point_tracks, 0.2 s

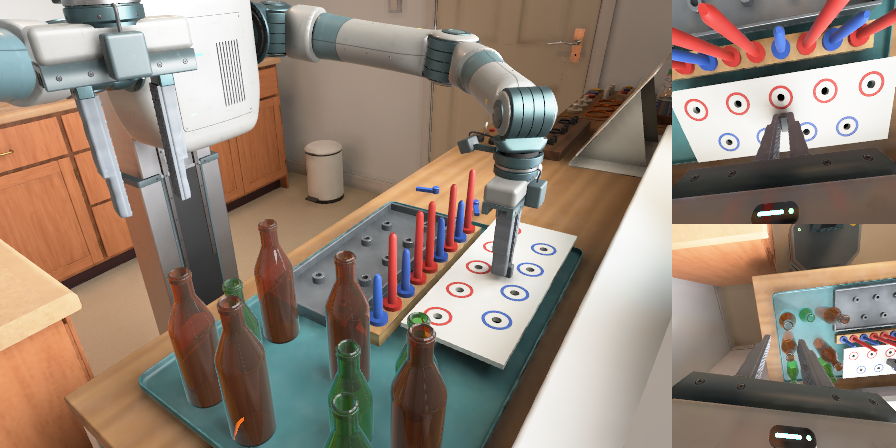R -192 -31 476, 4 88 47, 79 -32 53, 50. L 281 69 774, 5 88 47, 60 -40 69, 14. Base. Camera 498, -5 -88 -47
0: (120.3, 74.2, 0.419)
1: (115.7, 203.4, 0.457)
2: (183.2, 184.2, 0.494)
10: (510.2, 199.4, 0.717)
11: (504.3, 259.1, 0.785)
12: (497.3, 268.2, 0.762)
base: (0.000, 0.000, 0.000)

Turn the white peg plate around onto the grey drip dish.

0: (119.4, 73.8, 0.420)
1: (115.0, 203.0, 0.457)
2: (182.5, 183.8, 0.494)
10: (515.4, 160.1, 0.687)
11: (507.4, 227.4, 0.750)
12: (503.1, 232.4, 0.737)
